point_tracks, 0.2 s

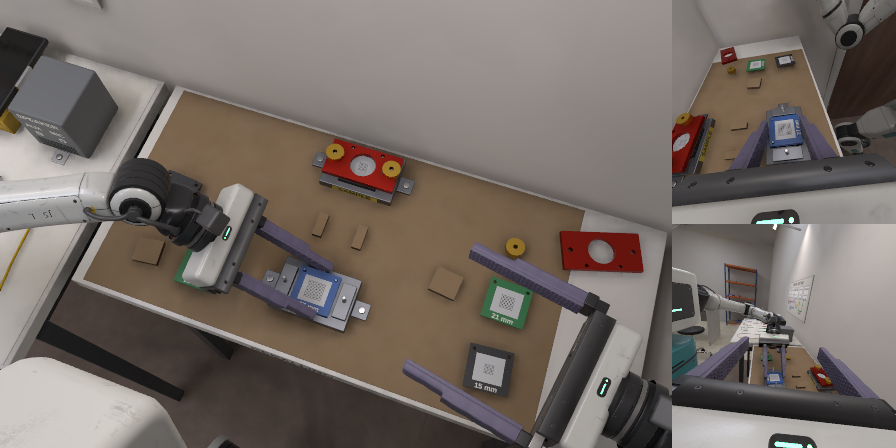R 114 87 626, -84 -45 30, 53 -79 31, 128. L -30 85 840, 75 47 47, -33 88 -35, 57. Camera 844, -4 -38 -92
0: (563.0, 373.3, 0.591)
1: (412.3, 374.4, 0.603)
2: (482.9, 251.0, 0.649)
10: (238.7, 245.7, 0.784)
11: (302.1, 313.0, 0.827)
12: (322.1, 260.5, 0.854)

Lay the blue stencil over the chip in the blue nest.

10: (238.8, 246.1, 0.786)
11: (303.0, 310.9, 0.829)
12: (321.2, 263.1, 0.854)
